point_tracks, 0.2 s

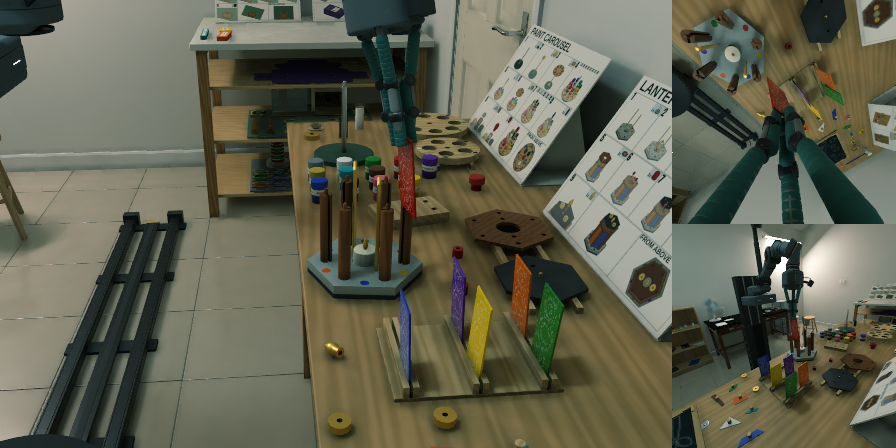R 88 -116 888, 17 96 22, 96 -21 20, 7. Base. Camera 1360, 0 -90 -43
0: (387.5, 43.1, 0.862)
1: (391.9, 137.4, 0.885)
2: (410.7, 133.6, 0.891)
base: (0.000, 0.000, 0.000)

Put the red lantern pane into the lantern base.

0: (387.0, 24.1, 0.895)
1: (394.0, 115.0, 0.919)
2: (407.3, 112.3, 0.924)
